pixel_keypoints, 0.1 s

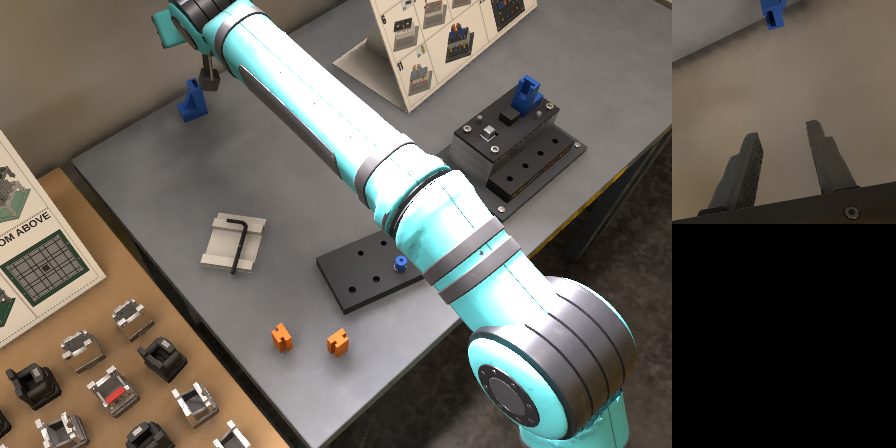R -233 -311 944, -36 -23 90, -88 40 -26, 38. Camera 823, 0 -54 -84

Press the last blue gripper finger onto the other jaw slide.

R365246564367238555335257554
